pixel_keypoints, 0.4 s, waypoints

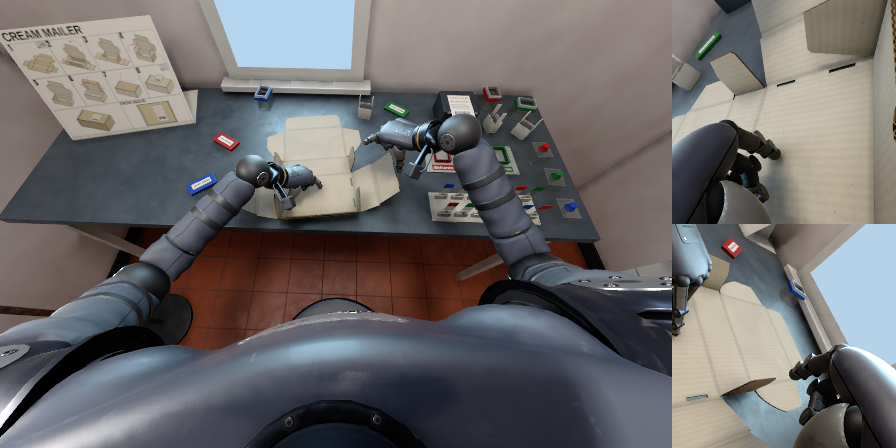R 127 -185 633, -7 20 98, -75 -65 8, 72, tips 15 -12 123, 15 106 123, 6 43 74, -10 40 66, -21 39 60. L -92 -87 719, 1 41 91, -76 59 -26, 72, tips 15 15 121, 15 -102 125, 6 -43 74, -10 -40 66, -21 -39 60. Base. Camera 1385, 0 -43 -90

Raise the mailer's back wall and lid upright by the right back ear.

R555353516553406514532382512t500513502i500486502m500500501r500500500l500501499 L464427525459472522479452518t502493501i501509502m500500500r500500500l500500500 B500500500
